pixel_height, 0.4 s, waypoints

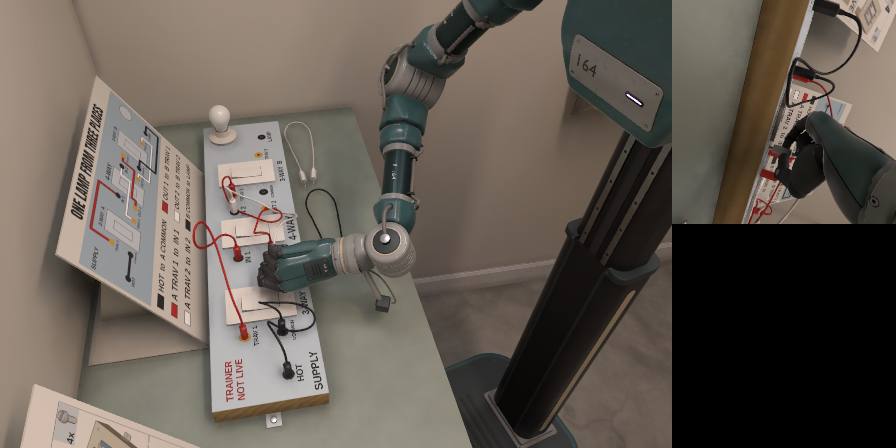R -109 727 604, -66 40 64, -71 -6 -70, 0, tips 17 36 105, 19 55 107, 7 45 63, -10 43 56, -22 42 51. Base. Camera 787, 1 72 69, 100 -1 0

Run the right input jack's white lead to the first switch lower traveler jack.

R269263052500500500500t503518489i504482487m500500500r500500500l500500500
